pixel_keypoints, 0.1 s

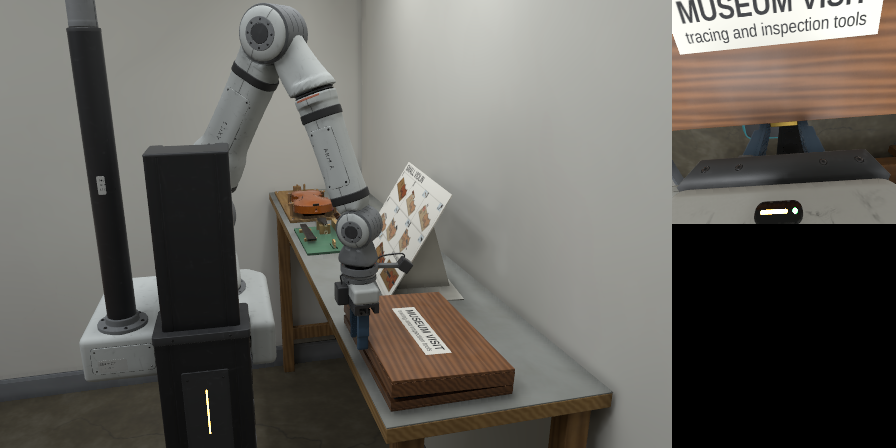R 45 218 1100, 1 96 30, 22 29 -93, 40. Base. Camera 582, -1 -96 -29

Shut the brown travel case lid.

R523589500522671483524677516 B500500500
